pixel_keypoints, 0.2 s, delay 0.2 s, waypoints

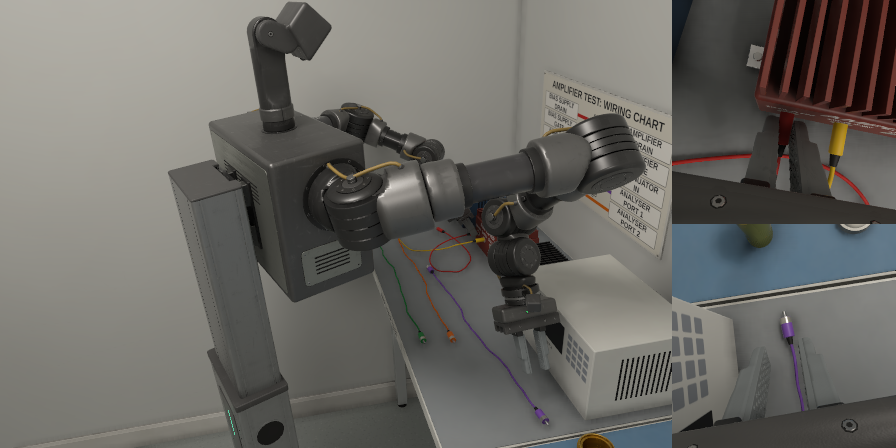R 380 268 1008, 19 98 -2, -97 19 -14, 26. L 413 21 1601, 56 71 42, 12 44 -89, 11. Base. Camera 836, -11 -89 -45

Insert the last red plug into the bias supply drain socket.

R684616500708704500686712500 L616465500637514496631503504 B500500499
